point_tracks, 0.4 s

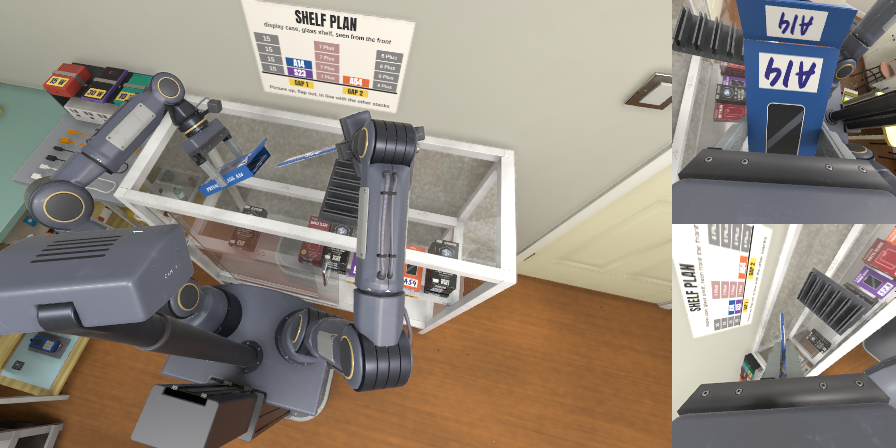R 27 -169 670, -21 -24 95, 29 91 30, 5. L -267 -138 811, 51 71 48, -30 67 -67, 91. Base. Camera 1949, -1 -45 -90
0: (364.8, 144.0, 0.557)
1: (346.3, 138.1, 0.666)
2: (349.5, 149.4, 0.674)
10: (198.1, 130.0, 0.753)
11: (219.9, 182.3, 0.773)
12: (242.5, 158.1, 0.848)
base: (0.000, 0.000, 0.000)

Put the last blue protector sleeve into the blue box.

0: (349.0, 144.2, 0.515)
1: (332.0, 128.2, 0.617)
2: (336.8, 137.2, 0.626)
10: (198.2, 129.9, 0.753)
11: (220.8, 181.3, 0.776)
12: (241.9, 158.8, 0.846)
